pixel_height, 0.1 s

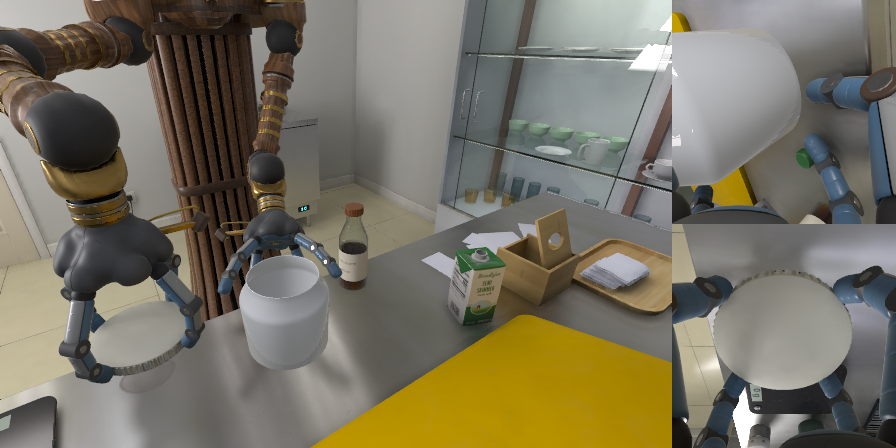R -282 369 386, 0 100 -1, -20 -1 -98, 126, tips 0 -75 179, 73 -2 178, -1 71 178, -73 -1 178. L -113 464 582, 16 70 -70, -80 51 32, 161, tips 0 42 178, 139 0 161, 0 -139 161, -46 0 179. Camera 508, 0 46 89, 100 1 0

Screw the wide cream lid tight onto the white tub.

R143289205501499500485t500521498i463502493m500465493r537502493 L282300039499500500500i499500500m500500500r500500500
